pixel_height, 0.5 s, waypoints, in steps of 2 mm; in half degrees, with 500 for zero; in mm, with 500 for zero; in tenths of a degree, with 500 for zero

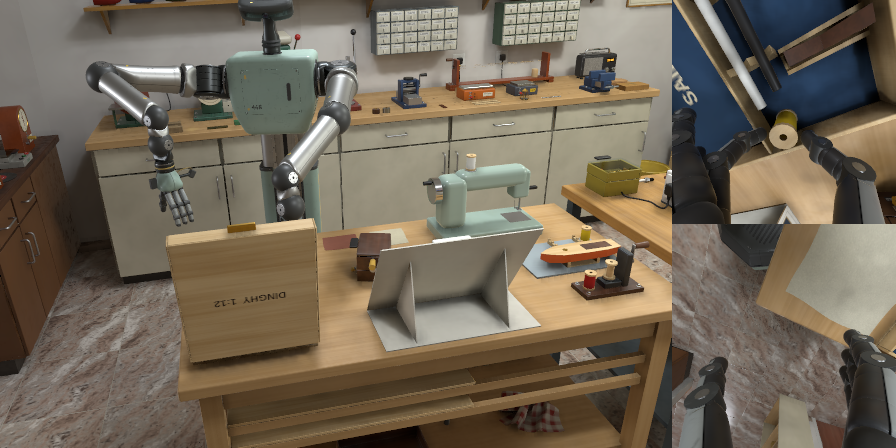R -557 725 1723, 1 100 -1, 66 -1 -75, 126, tips 0 -75 145, 23 74 147, 0 74 147, -23 74 147. L -155 834 1421, -3 99 -10, 32 10 94, 38, tips 0 28 145, 23 -95 135, 0 -27 146, -23 -94 135. Base. Camera 1675, -2 41 91, 100 4 0

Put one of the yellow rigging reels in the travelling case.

R173212475500500500500i500500500m500500500r500500500 L292272441500500500502t500501501i500493495m500500500r500491493 B500500500
